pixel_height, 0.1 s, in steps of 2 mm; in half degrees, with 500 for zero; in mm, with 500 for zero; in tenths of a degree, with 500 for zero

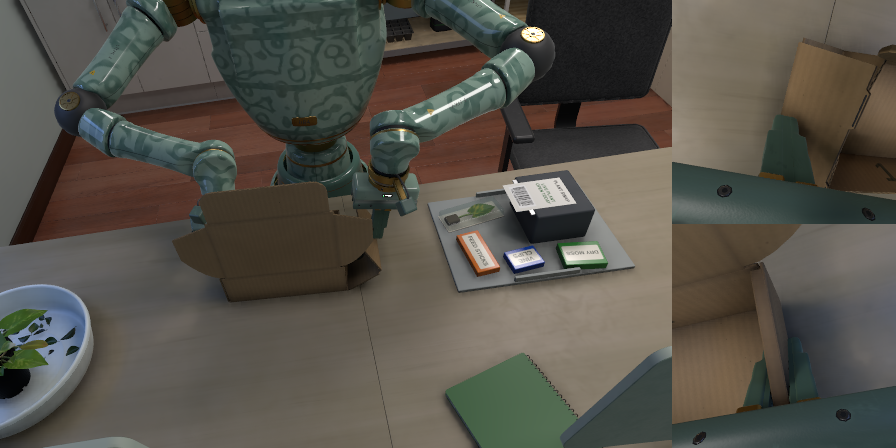R -267 737 613, 3 84 -54, -100 0 -6, 9. L 20 684 651, -16 99 -4, -99 -16 -6, 0. Base. Camera 1510, -6 71 70, 100 8 0

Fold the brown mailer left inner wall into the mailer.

R231276382496501499497 L359224424493500490500 B500500500
